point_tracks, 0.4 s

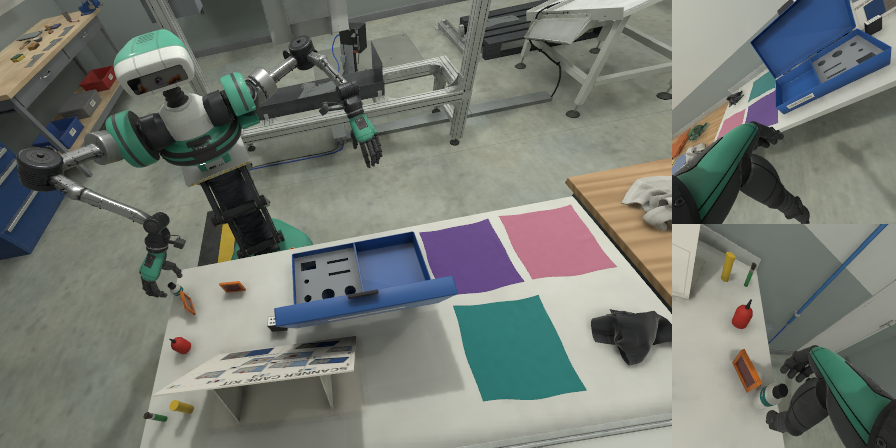R -542 198 1011, 14 61 78, -46 73 -50, 58, tips 15 11 124, 21 84 126, 4 83 125, -12 84 122, -27 83 111. L 96 -250 1113, 14 61 78, -41 -68 61, 96, tips 15 12 123, 21 -106 124, 4 -106 125, -13 -107 122, -28 -104 102. Base. Camera 1781, -14 -61 -78
0: (147.6, 264.6, 0.918)
1: (178.4, 273.6, 1.030)
2: (161.1, 293.3, 0.992)
3: (0.015, 0.011, 0.124)
4: (0.021, 0.084, 0.126)
5: (0.004, 0.083, 0.125)
6: (-0.012, 0.084, 0.122)
7: (-0.027, 0.083, 0.111)
10: (358.7, 125.5, 1.020)
11: (354.3, 145.4, 1.148)
12: (369.1, 163.0, 1.078)
13: (0.015, 0.012, 0.123)
14: (0.021, -0.106, 0.124)
15: (0.004, -0.106, 0.125)
16: (-0.013, -0.107, 0.122)
17: (-0.028, -0.104, 0.102)
base: (0.000, 0.000, 0.000)

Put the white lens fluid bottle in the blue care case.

0: (153.8, 269.7, 0.942)
1: (183.3, 278.0, 1.055)
2: (166.5, 297.4, 1.016)
3: (0.015, 0.010, 0.124)
7: (-0.028, 0.086, 0.109)
